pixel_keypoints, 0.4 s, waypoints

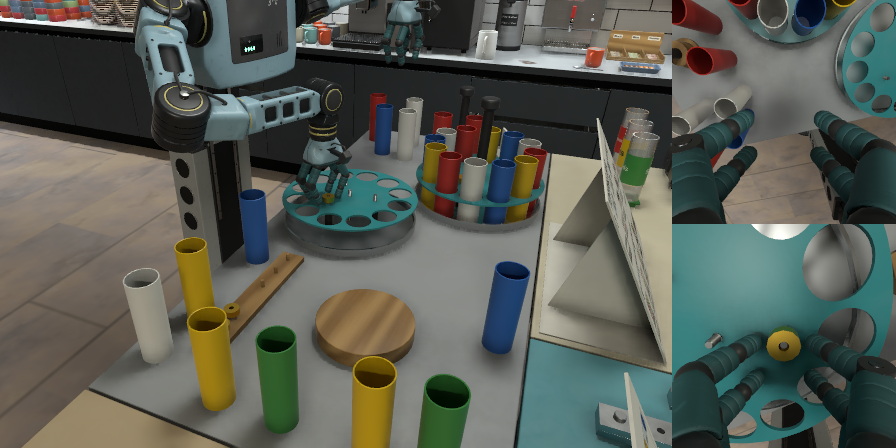R -28 -70 1139, 0 87 50, -79 30 -53, 36, tips 19 -27 131, 19 26 131, -19 27 131, -19 -27 131. L 169 -428 1278, -1 87 50, -61 39 -69, 50, tips 19 33 131, 19 -33 131, -19 -33 131, -19 33 131. Base. Camera 593, 0 -87 -50

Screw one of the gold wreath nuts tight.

R482382486482449496484465479t500500500i500500500m500499499r500500500 L568173500556252498573246502t500500500i500500500m500500499r500500500 B500500500
